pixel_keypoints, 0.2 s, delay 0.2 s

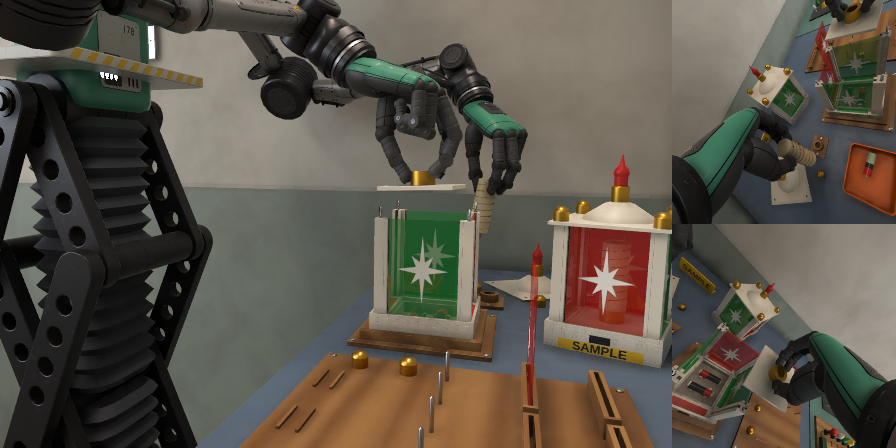R 97 -63 614, 13 99 -7, 93 -15 -33, 20, tips 15 29 124, 24 64 125, 6 63 125, -10 42 56, -22 42 51. L 238 -61 849, -2 99 14, -45 -14 88, 23, tips 15 -27 124, 24 -66 125, 6 -65 125, -10 -42 56, -22 -41 51. Base. Camera 1028, 0 -99 -13

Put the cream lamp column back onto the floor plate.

R578286594583428590602422600t501513496i499493498m500493498r500499501l501499501 L654324500643440492656442508t502485496i499507498m500507497r500500500l501501501 B500500500
